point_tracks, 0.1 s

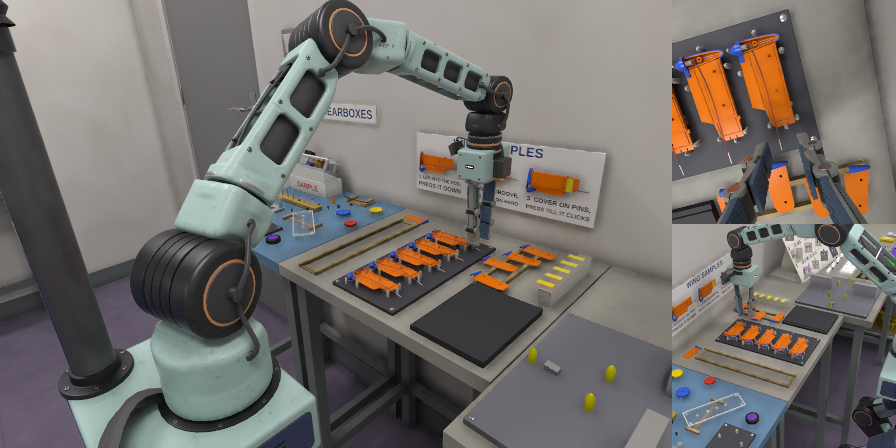R 302 17 890, 8 92 38, 75 -30 58, 30. Base. Camera 423, -7 -92 -38
0: (481.5, 176.2, 0.844)
1: (471.5, 234.9, 0.875)
2: (484.7, 227.4, 0.904)
base: (0.000, 0.000, 0.000)

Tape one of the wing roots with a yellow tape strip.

0: (481.6, 175.2, 0.844)
1: (471.6, 233.9, 0.875)
2: (484.8, 226.5, 0.904)
